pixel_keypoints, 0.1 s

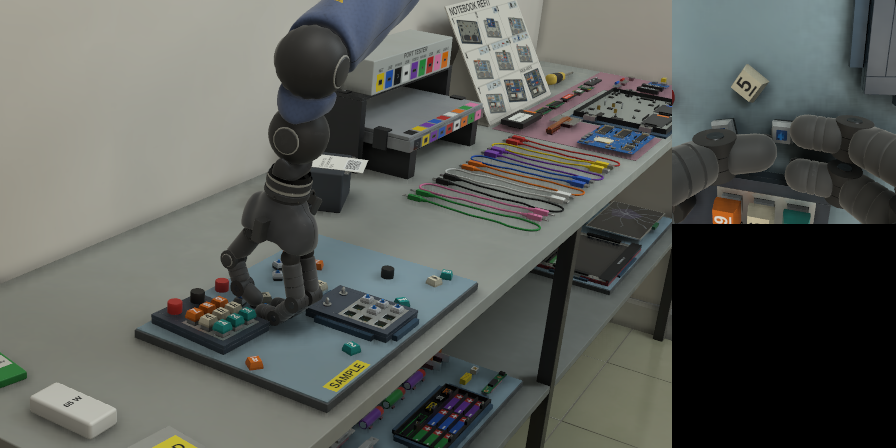R -101 116 1392, -21 87 44, 79 42 -45, 6, tips 0 -16 159, 15 13 160, -15 12 160. Base. Camera 654, 7 -93 -37

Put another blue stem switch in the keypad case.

R442513500420620499432631501t500500499i500500500m500498500 B500500500
